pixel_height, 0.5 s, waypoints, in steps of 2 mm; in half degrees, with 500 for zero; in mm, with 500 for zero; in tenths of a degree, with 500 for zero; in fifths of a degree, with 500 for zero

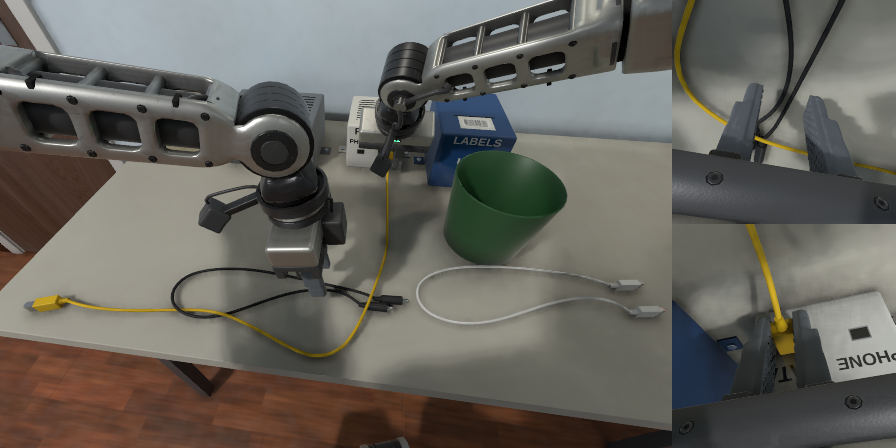R 98 346 480, 6 90 44, -99 0 13, 15. L -22 342 225, 14 99 -2, 9 1 100, 32. Base. Head -9 47. Camera 1187, 0 74 68, 100 0 0

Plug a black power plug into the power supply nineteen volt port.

R388160421499500500485 L323282408500500500497 B500500500 E500500
